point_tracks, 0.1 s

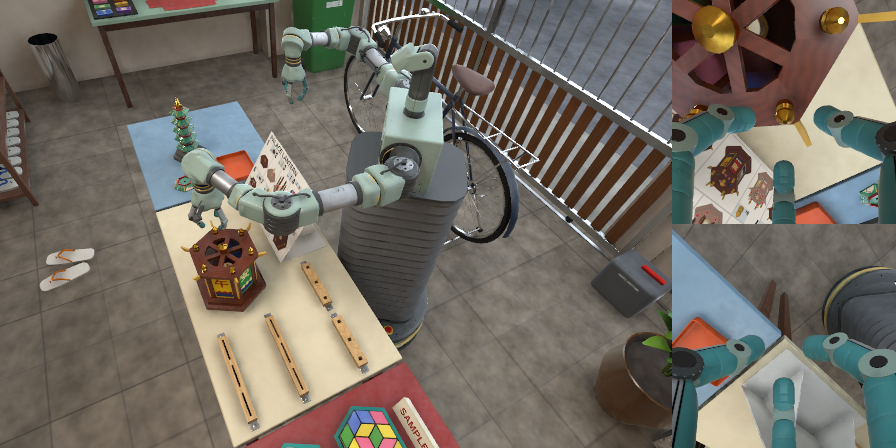R -175 -524 1672, -7 65 76, 70 57 -43, 34, tips 0 -25 146, 21 12 147, -22 12 146. L -389 -9 1277, -7 65 76, -91 27 -31, 50, tips 0 34 147, 28 -16 147, -28 -16 146. Base. Camera 1241, 7 -65 -76
0: (292.5, 69.5, 1.581)
1: (288.6, 93.8, 1.683)
2: (297.1, 99.5, 1.660)
3: (0.000, -0.025, 0.146)
4: (0.021, 0.012, 0.147)
5: (-0.022, 0.012, 0.146)
10: (205.8, 193.5, 1.187)
11: (201.1, 223.2, 1.266)
12: (223.4, 217.3, 1.288)
13: (0.000, 0.034, 0.147)
14: (0.028, -0.016, 0.147)
15: (-0.028, -0.016, 0.146)
base: (0.000, 0.000, 0.000)

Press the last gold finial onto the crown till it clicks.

0: (292.5, 69.5, 1.581)
1: (288.5, 93.8, 1.683)
2: (297.1, 99.5, 1.660)
4: (0.021, 0.013, 0.147)
5: (-0.021, 0.013, 0.146)
10: (211.3, 180.6, 1.187)
11: (204.6, 211.6, 1.265)
12: (230.0, 205.1, 1.290)
13: (0.000, 0.038, 0.147)
14: (0.033, -0.019, 0.147)
15: (-0.033, -0.019, 0.146)
